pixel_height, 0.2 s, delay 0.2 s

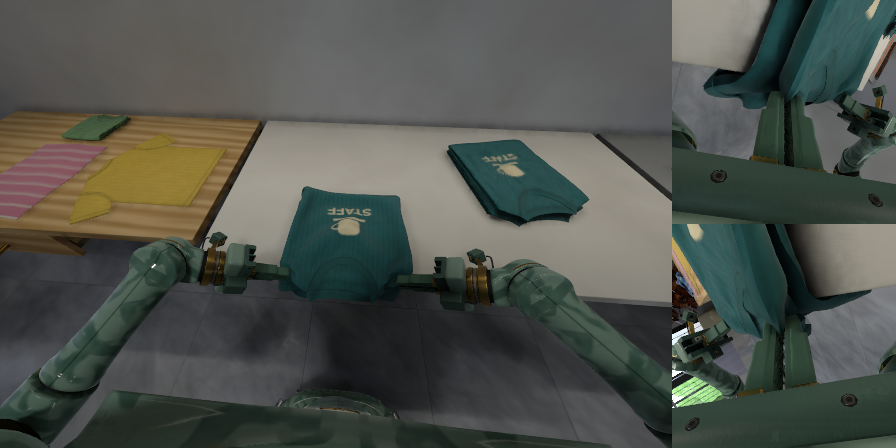R 146 453 200, -80 53 28, 49 84 -23, 4. L -118 453 220, 82 54 16, 53 -84 13, 3. Base. Camera 488, 0 78 62, 100 0 0

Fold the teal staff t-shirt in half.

R404280040500500500497 L281271041500500500497 B500500500
